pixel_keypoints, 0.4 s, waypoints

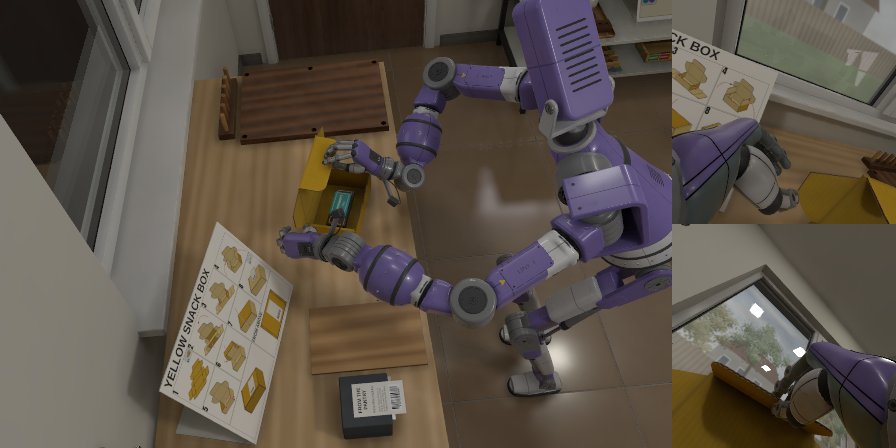R -19 -166 1662, -96 4 29, -25 -61 -75, 0, tips 16 39 124, 26 51 125, 5 52 124, -12 52 122. L -96 15 1575, -9 -28 96, 98 -22 3, 27, tips 15 -26 125, 21 -68 125, 4 -68 125, -13 -68 122. Base. Camera 1429, -7 -60 -80

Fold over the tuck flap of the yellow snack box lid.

Rt502528486i494483492m500495498r500496498 L462530500468505500452510500i500501500m500501500 B500500500
